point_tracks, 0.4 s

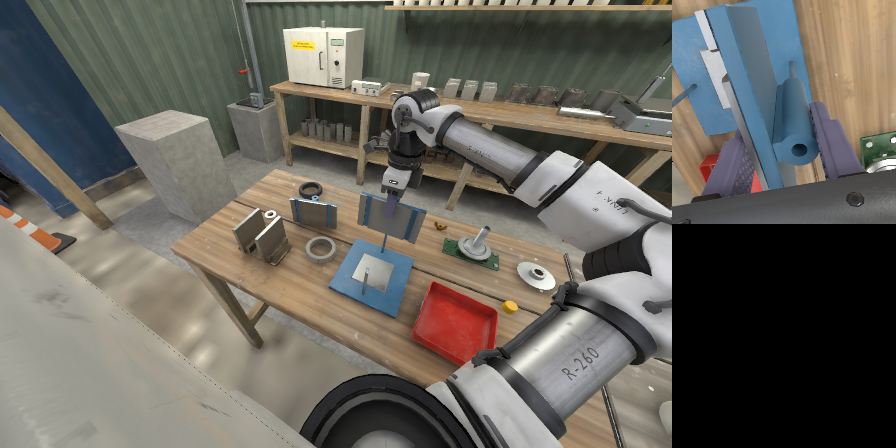R 140 -41 559, -1 72 69, 46 -61 65, 40. Base. Camera 561, 0 -72 -70
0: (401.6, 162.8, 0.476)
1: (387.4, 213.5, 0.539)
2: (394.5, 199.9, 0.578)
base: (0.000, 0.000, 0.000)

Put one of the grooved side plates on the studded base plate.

0: (396.9, 181.9, 0.508)
1: (384.5, 226.5, 0.574)
2: (390.3, 215.1, 0.607)
